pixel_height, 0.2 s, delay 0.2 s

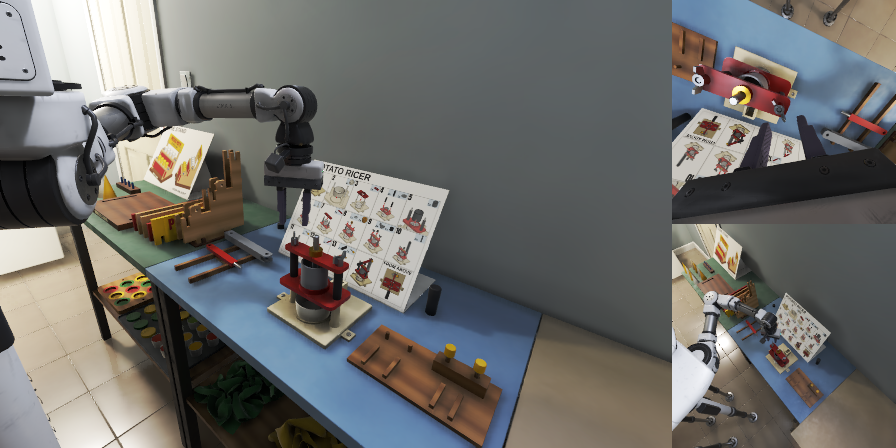R -73 248 613, 0 100 0, -100 0 7, 36. Base. Camera 456, 2 38 92, 100 -6 0

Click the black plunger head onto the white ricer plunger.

R290204213500440500502
